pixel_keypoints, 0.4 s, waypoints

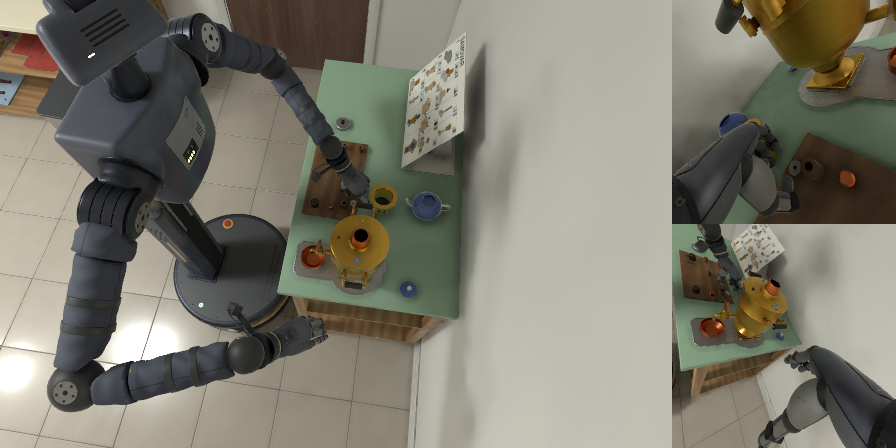R -97 272 1020, -1 40 92, 85 -48 22, 96, tips 15 -12 123, 21 106 124, 4 106 125, -13 107 122, -28 104 102. L 63 -85 1436, 3 43 90, -78 -55 29, 21, tips 16 -22 106, 17 -72 107, 6 -43 74, -10 -40 66, -22 -39 59. Base. Camera 1313, 1 -40 -92

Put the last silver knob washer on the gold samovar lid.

R455651500t500500500i500500500r500500500 L517444520511463520523476518t500501500i500500500m500500499r500500499l500500500 B500500500
